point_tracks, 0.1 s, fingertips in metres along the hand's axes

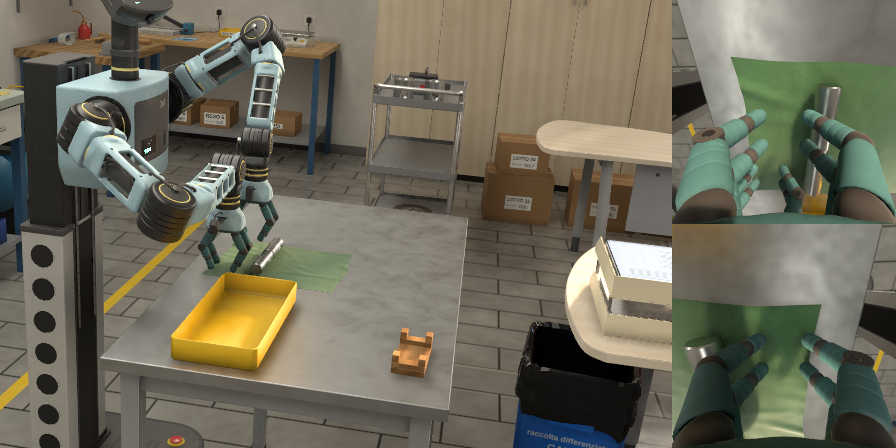R -254 87 1949, -7 95 32, -98 -13 17, 36, tips 19 -26 131, 19 26 131, -19 25 131, -19 -26 131. L -201 19 2047, -8 95 31, 98 13 -16, 36, tips 19 26 131, 19 -26 131, -19 -26 131, -19 26 131. Base. Camera 728, 7 -95 -31
0: (225.5, 211.1, 1.911)
1: (235.7, 262.6, 1.945)
2: (212.4, 259.3, 1.954)
3 thumb: (0.019, -0.026, 0.131)
4 index: (0.019, 0.026, 0.131)
5 middle: (-0.019, 0.025, 0.131)
6 ring: (-0.019, -0.026, 0.131)
10: (253.8, 183.0, 2.009)
11: (262.5, 232.6, 2.042)
12: (240.2, 229.5, 2.051)
13 thumb: (0.019, 0.026, 0.131)
14 index: (0.019, -0.026, 0.131)
15 middle: (-0.019, -0.026, 0.131)
16 ring: (-0.019, 0.026, 0.131)
base: (0.000, 0.000, 0.000)

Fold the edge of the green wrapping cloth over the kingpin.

0: (225.2, 212.1, 1.912)
1: (236.0, 263.7, 1.945)
2: (211.7, 260.3, 1.955)
4 index: (0.019, 0.028, 0.132)
5 middle: (-0.019, 0.029, 0.132)
6 ring: (-0.019, -0.027, 0.132)
10: (245.8, 189.8, 2.040)
11: (254.9, 238.5, 2.073)
12: (232.9, 235.5, 2.083)
14 index: (0.019, -0.025, 0.130)
15 middle: (-0.019, -0.025, 0.131)
